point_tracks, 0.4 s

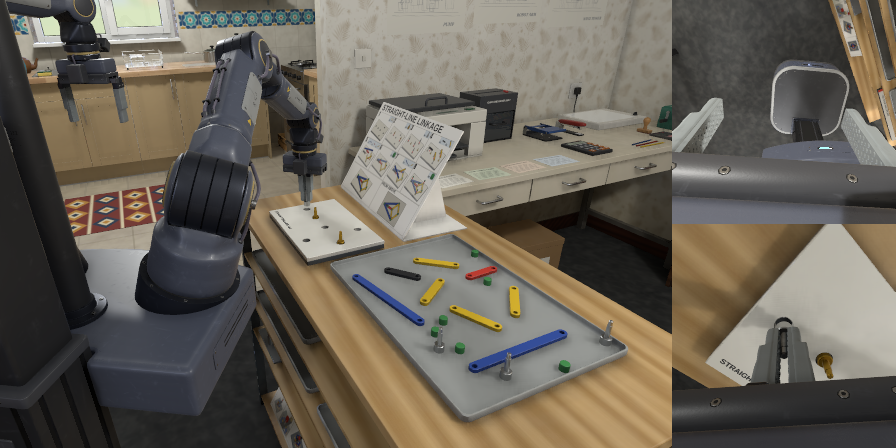R -82 -78 1281, 2 91 42, 95 11 -29, 6. L -530 -240 1028, 2 91 42, 99 4 -14, 110. Base. Camera 536, -2 -91 -42
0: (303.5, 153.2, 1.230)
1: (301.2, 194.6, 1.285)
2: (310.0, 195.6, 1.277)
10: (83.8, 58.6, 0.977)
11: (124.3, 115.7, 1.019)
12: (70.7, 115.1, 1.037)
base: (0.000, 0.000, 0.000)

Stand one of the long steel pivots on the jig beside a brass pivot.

0: (303.6, 157.0, 1.234)
1: (302.4, 198.2, 1.287)
2: (309.0, 198.9, 1.282)
10: (83.8, 58.6, 0.977)
11: (124.3, 115.7, 1.019)
12: (70.8, 115.1, 1.037)
